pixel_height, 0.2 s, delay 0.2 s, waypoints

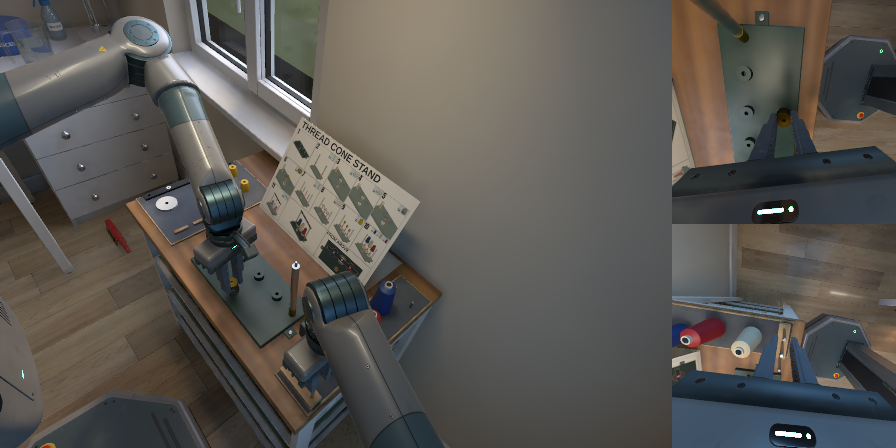R 50 666 251, 0 100 1, -73 0 -69, 22. L -152 740 489, 0 100 0, -59 0 -81, 25. Base. Camera 798, 9 72 69, 99 -13 0

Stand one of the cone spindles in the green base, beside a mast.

R316377132500501500500 L231281058500466500511 B500500500
